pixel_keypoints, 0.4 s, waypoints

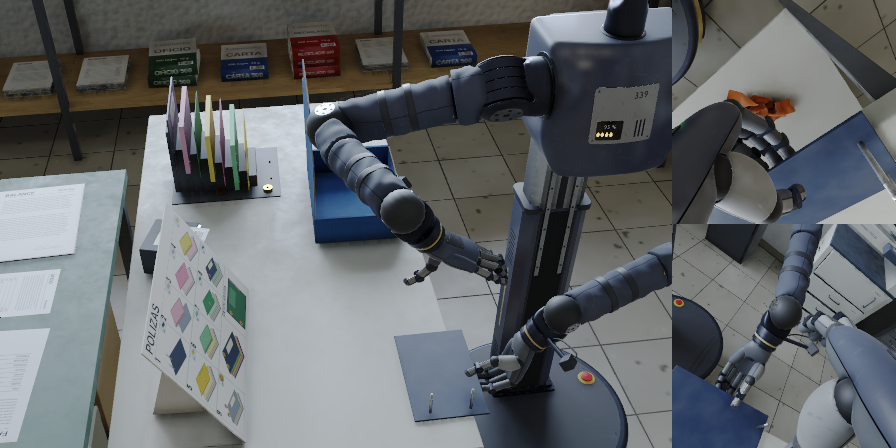R 213 105 1442, 1 75 67, 99 -10 9, 96, tips 15 -36 106, 21 130 107, 4 130 108, -13 131 104, -30 124 84. L 276 312 1598, -97 25 4, -22 -75 -62, 24, tips 15 -27 124, 21 -66 125, 4 -67 125, -12 -67 122, -28 -69 109. Base. Camera 2046, -2 -78 -62

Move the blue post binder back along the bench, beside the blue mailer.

R621512499584589500646579500t501500500i500499500m500499500r500500500l500500500 L693707500634720502636737498t500495500i500504500m500505500r500505500l500505500
